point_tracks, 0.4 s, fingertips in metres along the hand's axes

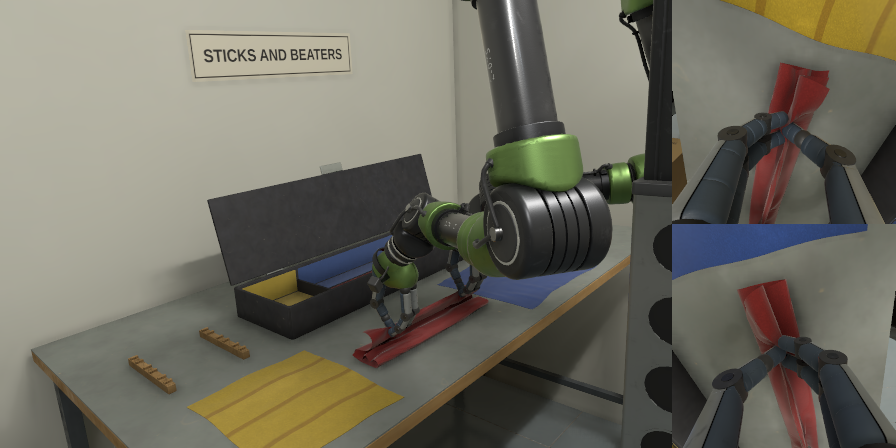R 282 141 1173, 2 95 30, 59 23 -77, 0, tips 0 -7 146, 12 2 147, -12 3 147. L 110 194 1018, 2 95 30, -78 -18 60, 0, tips 0 6 145, 12 -4 147, -12 -3 146. Base. Camera 1295, -8 -97 -24
0: (466.6, 235.3, 1.137)
1: (460.0, 285.6, 1.181)
2: (467.1, 288.6, 1.165)
3 thumb: (0.000, -0.007, 0.146)
4 index: (0.012, 0.002, 0.147)
5 middle: (-0.012, 0.003, 0.147)
10: (393.7, 266.2, 0.982)
11: (388.4, 323.1, 1.024)
12: (397.3, 326.2, 1.012)
13 thumb: (0.000, 0.006, 0.145)
14 index: (0.012, -0.004, 0.147)
15 middle: (-0.012, -0.003, 0.146)
base: (0.000, 0.000, 0.000)

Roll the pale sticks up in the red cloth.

0: (478.0, 244.2, 1.124)
1: (469.3, 294.0, 1.170)
2: (476.3, 297.5, 1.155)
3 thumb: (0.000, 0.023, 0.127)
4 index: (0.012, -0.022, 0.133)
5 middle: (-0.012, -0.021, 0.133)
10: (404.8, 277.3, 0.967)
11: (397.0, 333.7, 1.012)
12: (406.4, 337.2, 1.000)
13 thumb: (0.000, -0.022, 0.127)
14 index: (0.012, 0.019, 0.133)
15 middle: (-0.012, 0.019, 0.133)
